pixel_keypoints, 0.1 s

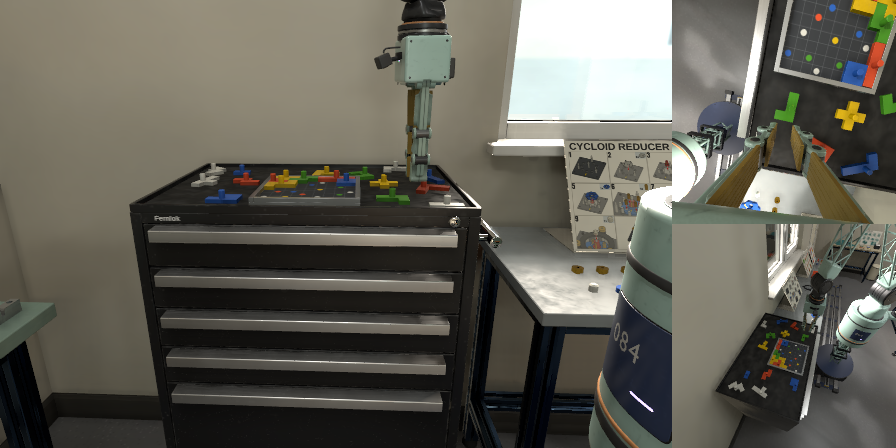R 162 -115 866, 2 94 33, -3 -33 94, 30. Base. Camera 232, 0 -95 -31

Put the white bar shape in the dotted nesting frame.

R602327463604427461597419464
